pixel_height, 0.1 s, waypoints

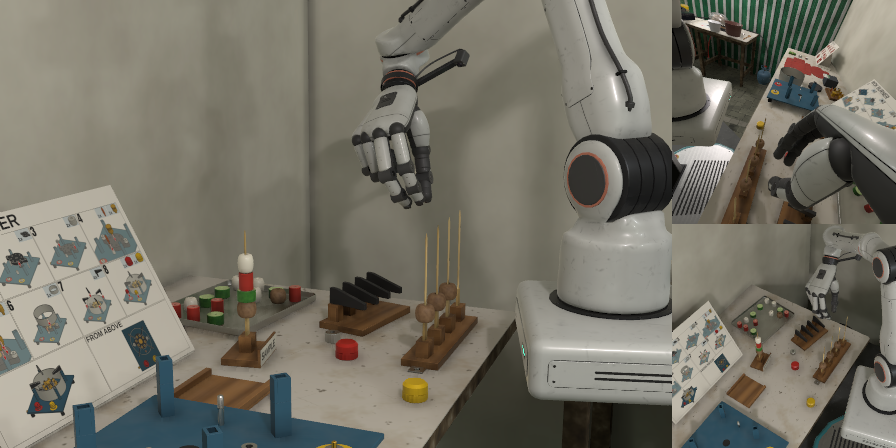R 136 280 1540, 26 95 -18, -52 -2 -86, 28, tips 21 41 177, 34 91 178, 9 91 178, -14 57 94, -30 55 84. Base. Camera 522, 0 21 98, 100 0 0

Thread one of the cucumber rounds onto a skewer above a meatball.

R378195227503523501499t500501500i500499500m500500500r500501499l499501499 B501500500
